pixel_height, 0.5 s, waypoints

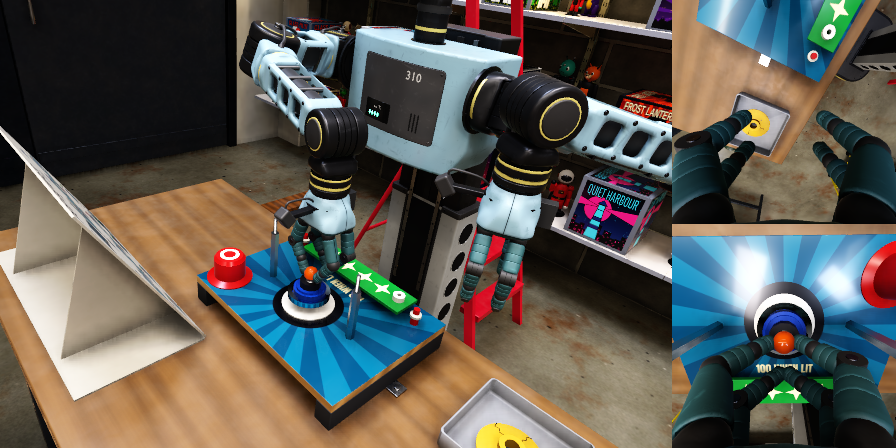R 19 421 604, -1 100 -1, -69 0 73, 14, tips 19 -15 129, 19 15 130, -19 5 128, -19 -5 128. L 229 334 486, 0 100 0, 38 0 93, 63, tips 19 40 131, 19 -40 131, -19 -40 131, -19 40 131. Base. Camera 534, 5 49 87, 99 -10 0

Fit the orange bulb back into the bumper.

R319265118502500500486t500518492i500470483m500476485r500525484 L485278200500501500501t500500500i500500500m500500500r500500500 B500500500
